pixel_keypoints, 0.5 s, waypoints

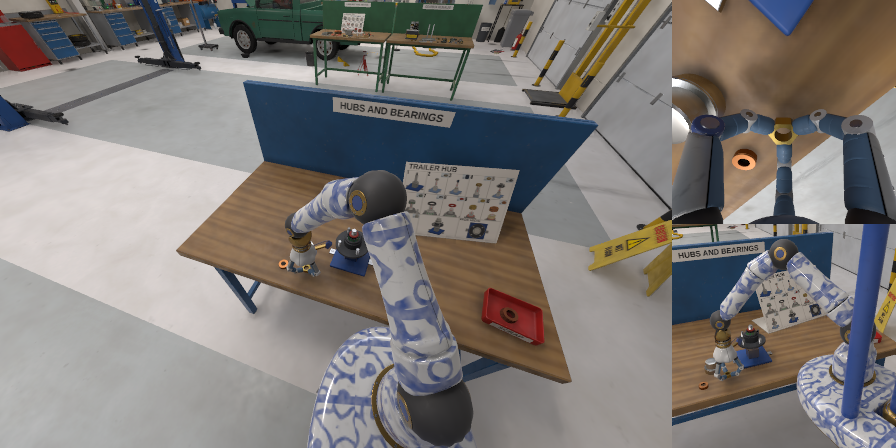R -109 169 834, 0 66 75, -18 74 -65, 21, tips 0 -19 131, 16 9 131, -16 10 132. Base. Camera 760, 0 -67 -75

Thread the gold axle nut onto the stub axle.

R471504398475533405474542414t500516489i478488481m522487480 B500500500
